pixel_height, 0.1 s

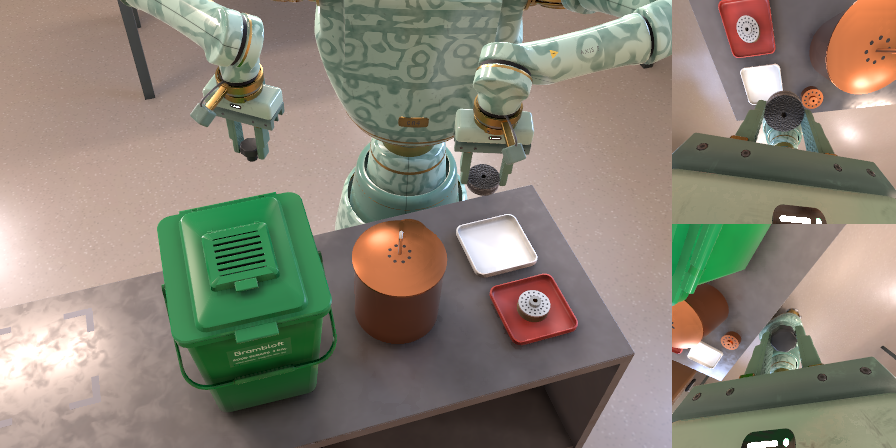R -153 857 866, 1 100 0, -93 0 37, 32. L 217 890 827, -1 100 0, -100 -1 7, 50. Base. Camera 1131, -2 77 64, 100 2 0

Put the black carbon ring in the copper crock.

R250146274500500500490 L459186248499500501496 B500500500
